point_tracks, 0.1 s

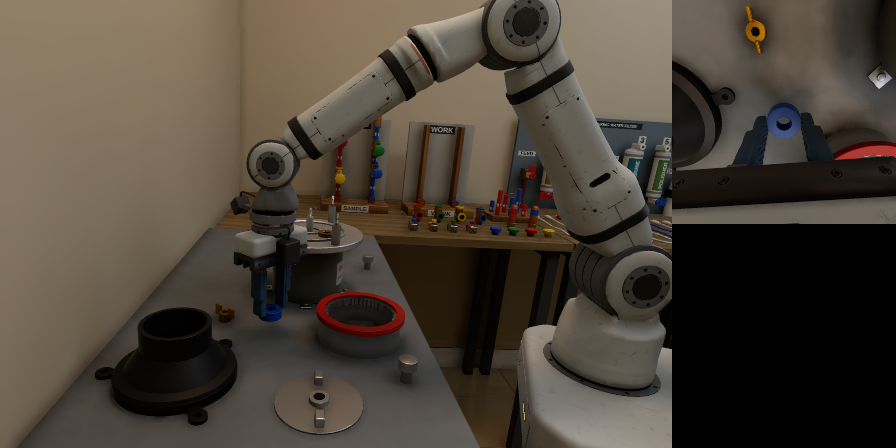R -103 126 690, -6 97 25, 63 -16 76, 35. Camera 1175, 6 -97 -25
0: (271.7, 229.7, 0.660)
1: (256.5, 307.9, 0.669)
2: (282.2, 297.7, 0.711)

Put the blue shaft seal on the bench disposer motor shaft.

0: (275.2, 191.5, 0.658)
1: (268.4, 267.7, 0.680)
2: (277.8, 264.8, 0.696)
